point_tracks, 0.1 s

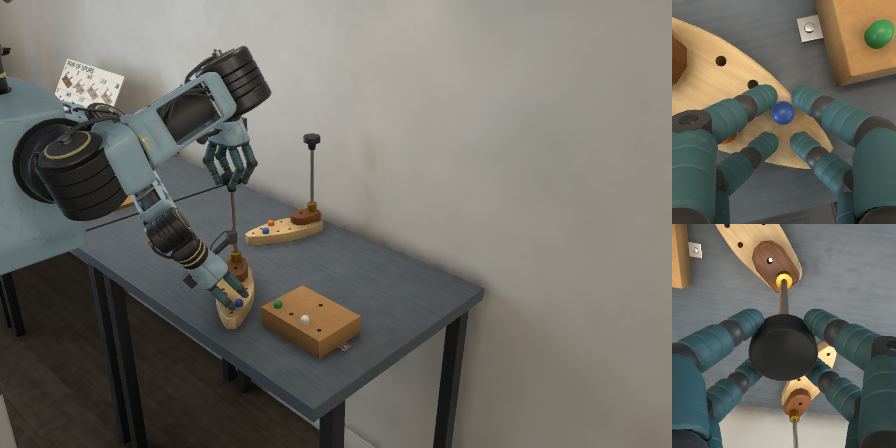R -226 -99 1360, -1 90 43, -83 -25 50, 24, tips 19 -20 131, 19 20 130, -19 20 131, -19 -21 131. L -212 150 1314, 45 63 64, 56 36 -75, 8, tips 19 12 131, 19 -12 131, -19 -12 131, -19 12 131. Base. Camera 764, 1 -90 -44
0: (226.7, 123.4, 1.308)
1: (237.8, 179.6, 1.349)
2: (222.5, 175.1, 1.371)
3: (0.019, -0.020, 0.131)
4: (0.019, 0.020, 0.130)
5: (-0.019, 0.020, 0.131)
6: (-0.019, -0.021, 0.131)
10: (199.6, 261.2, 1.238)
11: (236.1, 298.3, 1.304)
12: (230.3, 292.2, 1.325)
13: (0.019, 0.012, 0.131)
14: (0.019, -0.012, 0.131)
15: (-0.019, -0.012, 0.131)
16: (-0.019, 0.012, 0.131)
base: (0.000, 0.000, 0.000)

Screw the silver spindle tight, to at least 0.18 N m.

0: (227.6, 123.3, 1.310)
1: (233.8, 179.4, 1.351)
2: (227.9, 175.1, 1.373)
3: (0.019, -0.019, 0.131)
4: (0.019, 0.018, 0.130)
5: (-0.019, 0.018, 0.131)
6: (-0.019, -0.019, 0.131)
10: (200.0, 264.4, 1.242)
11: (236.3, 301.1, 1.308)
12: (230.3, 294.8, 1.329)
16: (-0.019, 0.026, 0.135)
